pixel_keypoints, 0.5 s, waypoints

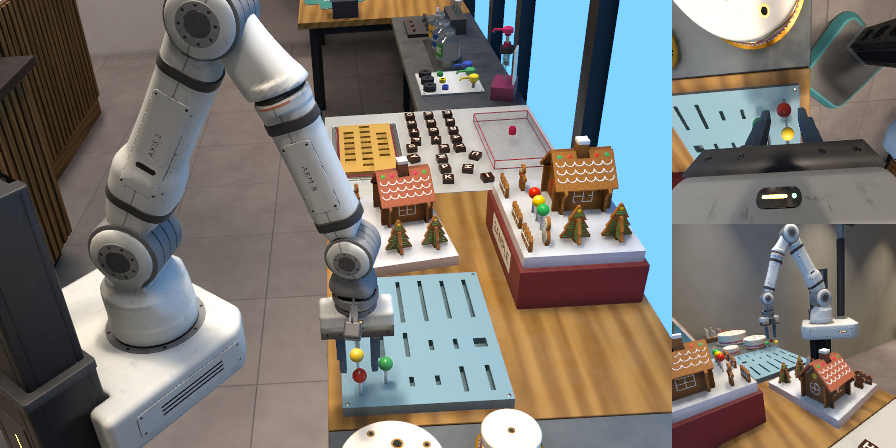R 37 222 1138, 5 84 55, -100 6 1, 39. Base. Camera 874, -6 -84 -54

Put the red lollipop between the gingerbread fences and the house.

R519636512540719511505723511 B500500500
